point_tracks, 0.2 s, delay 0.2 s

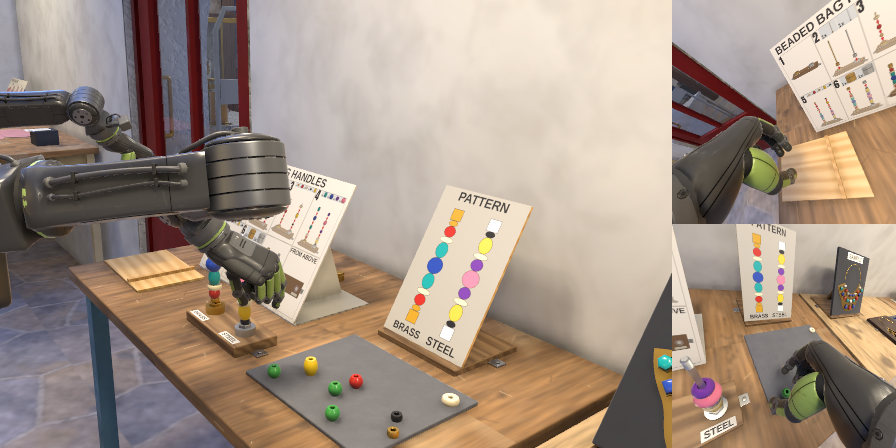R -127 125 1080, 2 83 55, 99 6 -13, 24, tips 15 20 125, 15 74 126, 6 43 74, -10 40 66, -21 39 60. L -444 -76 1475, -1 96 28, -60 22 -77, 25, tips 15 -27 125, 23 -67 125, 6 -66 126, -10 -40 66, -21 -39 60. Base. Camera 547, 2 -96 -27
0: (251.9, 239.2, 1.014)
1: (245.6, 297.8, 1.082)
2: (271.4, 299.8, 1.077)
3: (0.015, 0.020, 0.125)
4: (0.015, 0.074, 0.126)
5: (0.006, 0.043, 0.074)
6: (-0.010, 0.040, 0.066)
7: (-0.021, 0.039, 0.060)
10: (134.5, 136.5, 1.442)
11: (130.3, 191.3, 1.458)
12: (146.7, 187.8, 1.492)
13: (0.015, -0.027, 0.125)
14: (0.023, -0.067, 0.125)
15: (0.006, -0.066, 0.126)
16: (-0.010, -0.040, 0.066)
17: (-0.021, -0.039, 0.060)
base: (0.000, 0.000, 0.000)

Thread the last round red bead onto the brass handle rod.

0: (303.6, 268.5, 0.977)
1: (295.1, 327.0, 1.047)
2: (321.8, 330.0, 1.039)
5: (0.006, 0.044, 0.074)
6: (-0.010, 0.040, 0.065)
7: (-0.021, 0.039, 0.059)
10: (134.5, 136.3, 1.442)
11: (130.3, 191.1, 1.458)
12: (146.8, 187.5, 1.492)
15: (0.006, -0.067, 0.125)
17: (-0.021, -0.039, 0.059)
